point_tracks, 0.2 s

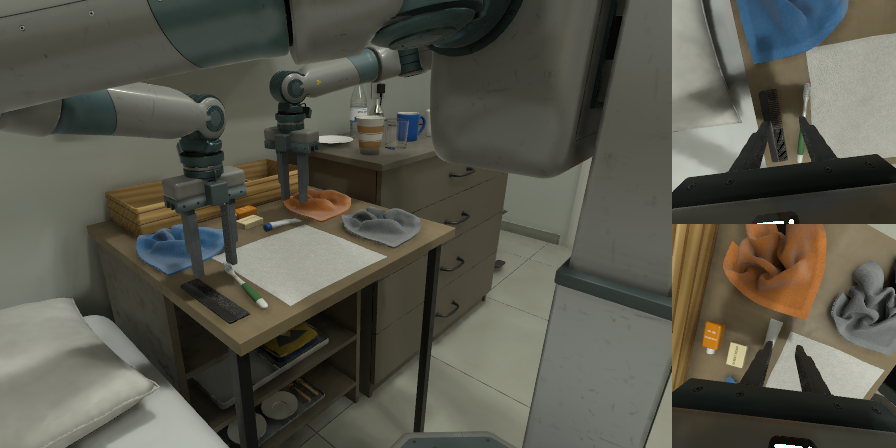R -103 -69 1046, 1 93 37, 86 18 -48, 42. L -219 71 761, 0 93 37, 70 -27 67, 56. Base. Camera 1160, -1 -93 -37
0: (290.9, 147.4, 1.002)
1: (283.4, 193.7, 1.061)
2: (303.7, 197.3, 1.032)
10: (206.4, 199.0, 0.717)
11: (232.3, 255.3, 0.786)
12: (194.9, 269.2, 0.736)
base: (0.000, 0.000, 0.000)

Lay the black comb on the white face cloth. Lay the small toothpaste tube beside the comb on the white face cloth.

0: (276.2, 157.5, 1.005)
1: (271.4, 202.5, 1.067)
2: (287.0, 207.5, 1.031)
10: (201.3, 211.7, 0.695)
11: (227.6, 268.8, 0.763)
12: (190.4, 283.5, 0.715)
